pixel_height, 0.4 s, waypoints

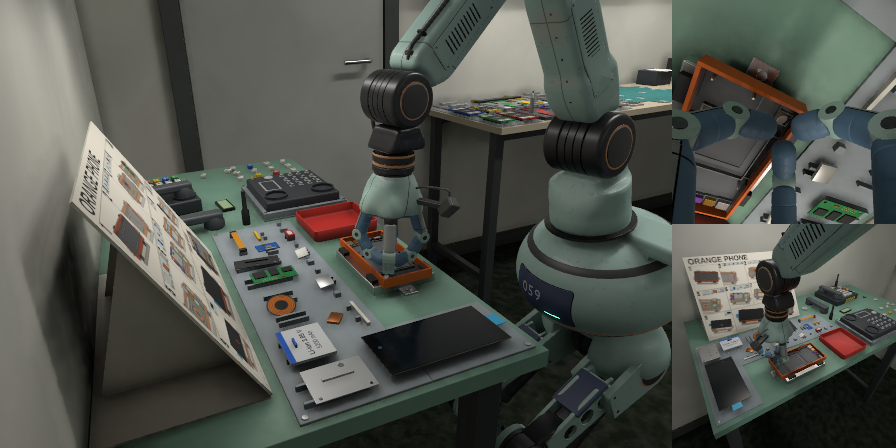R 66 354 677, -4 100 -2, -92 -5 -39, 13, tips 0 -14 133, 13 7 133, -12 7 132. Base. Camera 394, -2 38 92, 100 4 0

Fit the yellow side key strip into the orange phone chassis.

R388266040502500495500t500501500i500500500m500500500 B500500500
